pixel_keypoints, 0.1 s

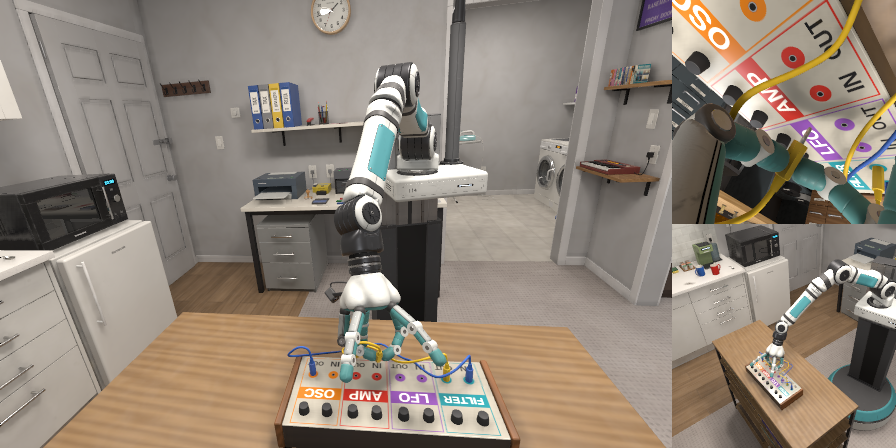R 72 234 536, 12 97 -19, 97 -16 -16, 76, tips 0 -8 129, 111 -36 130, 6 13 133, -68 94 130, -111 -36 130. Base. Camera 505, -7 -94 -33

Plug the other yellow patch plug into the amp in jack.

R531600504517709500564703505t500510491i500500500m495484488r499501499l500500500 B500500500
